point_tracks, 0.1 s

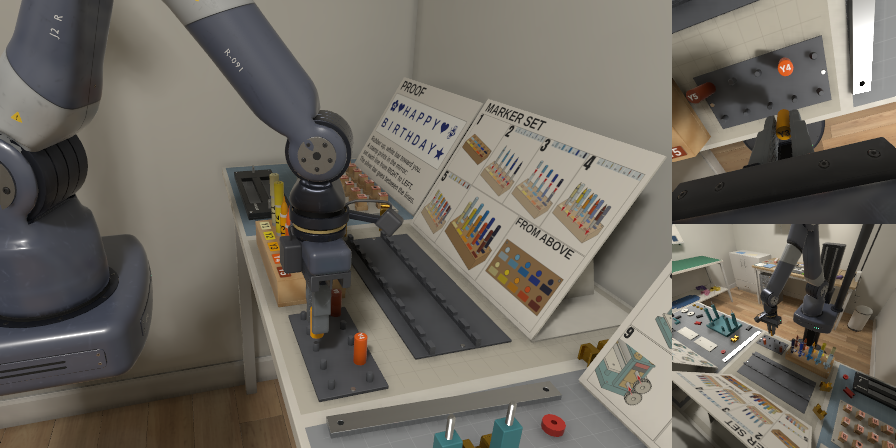R -23 120 642, -3 92 40, 29 39 -88, 16. Base. Camera 441, 2 -91 -41
0: (318.1, 231.2, 0.595)
1: (313.0, 309.2, 0.658)
2: (320.3, 325.0, 0.627)
base: (0.000, 0.000, 0.000)

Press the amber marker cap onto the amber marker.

0: (305.3, 197.7, 0.617)
1: (301.8, 279.0, 0.674)
2: (305.4, 286.7, 0.656)
